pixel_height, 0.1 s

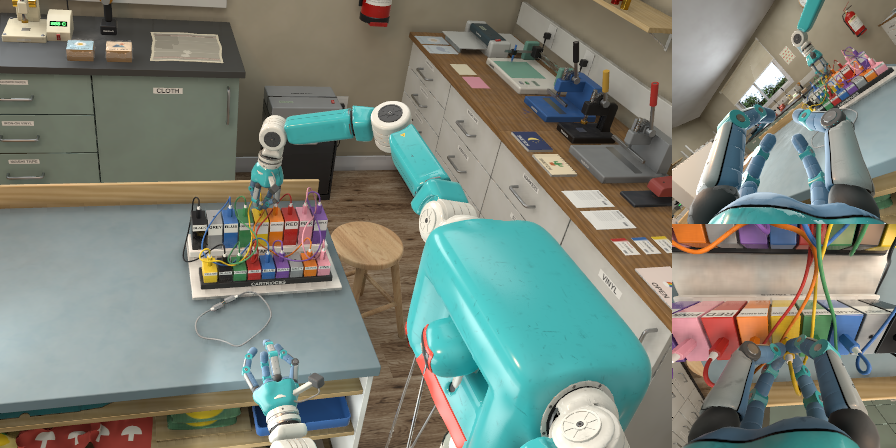R -73 974 1479, -7 100 1, -86 -7 51, 5, tips 0 -6 121, 12 0 122, 0 13 123, -6 0 122. L -19 940 919, -32 -25 91, 95 0 33, 31, tips 0 22 123, 22 0 123, 0 -22 123, -22 0 123. Base. Camera 1123, 7 56 82, 99 -12 0

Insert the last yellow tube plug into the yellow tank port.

R261205144500500499495t500522482i466500471m500464469r533500469 L265351183t500500500i500500500m500500500r500500500 B500500500
